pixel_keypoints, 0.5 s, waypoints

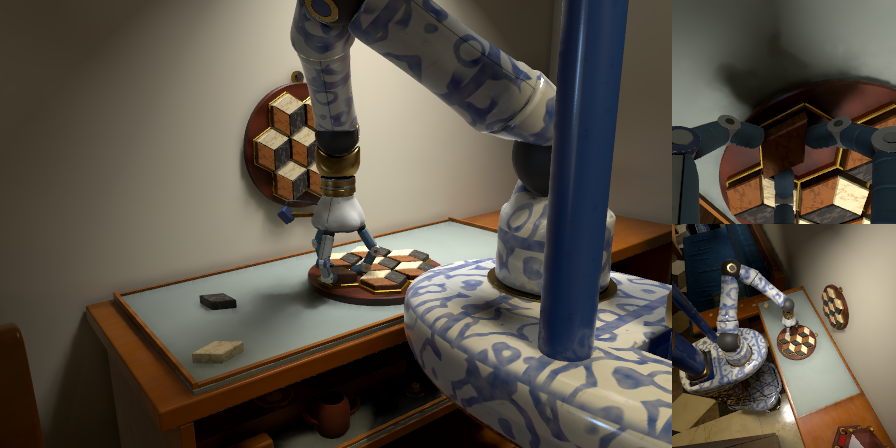R 5 92 975, 1 96 27, 41 -25 88, 38, tips 0 -27 133, 23 14 132, -23 14 132. Base. Camera 374, -3 -97 -25

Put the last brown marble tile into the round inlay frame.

R501480501494588499508570503t500498500i501501500m499501500 B501500500
